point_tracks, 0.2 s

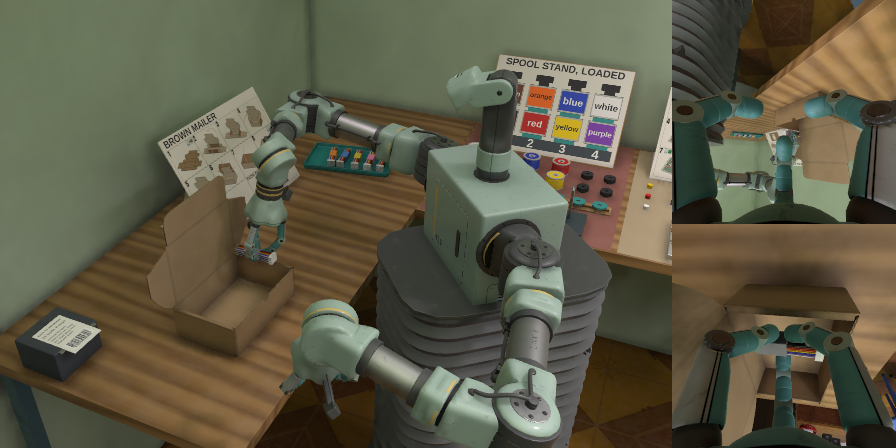R -174 62 1595, -18 85 50, 53 51 -68, 17, tips 0 -15 144, 9 4 144, -21 11 147. L -39 247 1191, -13 39 91, -74 58 -35, 45, tips 0 31 133, 27 -15 132, -26 -15 133. Base. Camera 1817, -1 -84 -54
0: (265.9, 205.1, 1.535)
1: (255.6, 245.8, 1.607)
2: (262.9, 254.3, 1.583)
3: (0.000, -0.015, 0.144)
4: (0.009, 0.004, 0.144)
5: (-0.021, 0.011, 0.147)
10: (320.0, 350.9, 1.082)
11: (298.1, 379.1, 1.180)
12: (326.5, 354.5, 1.203)
13: (0.000, 0.031, 0.133)
14: (0.027, -0.015, 0.132)
15: (-0.026, -0.015, 0.133)
base: (0.000, 0.000, 0.000)

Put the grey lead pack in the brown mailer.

0: (255.9, 226.0, 1.528)
1: (247.0, 267.8, 1.595)
2: (251.3, 273.1, 1.580)
3: (-0.001, -0.012, 0.143)
4: (-0.005, 0.005, 0.138)
5: (-0.001, 0.003, 0.137)
10: (320.3, 351.0, 1.082)
11: (298.3, 379.1, 1.180)
12: (326.7, 354.5, 1.202)
14: (0.026, -0.015, 0.132)
15: (-0.027, -0.015, 0.132)
base: (0.000, 0.000, 0.001)
